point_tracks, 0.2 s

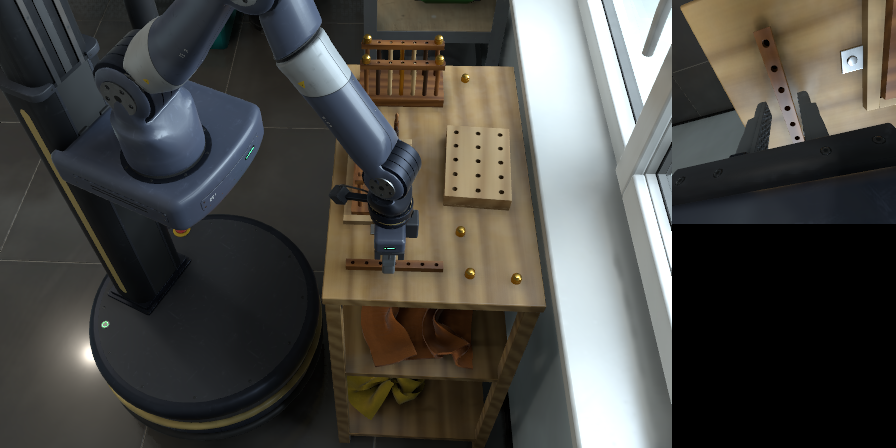R 89 56 1149, 4 60 80, 6 -80 60, 32. Base. Camera 992, -4 -60 -80
0: (389.2, 212.8, 1.053)
1: (387.4, 268.9, 1.133)
2: (387.6, 243.4, 1.164)
base: (0.000, 0.000, 0.000)

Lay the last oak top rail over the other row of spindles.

0: (395.0, 218.8, 1.065)
1: (393.0, 273.9, 1.145)
2: (393.1, 248.5, 1.177)
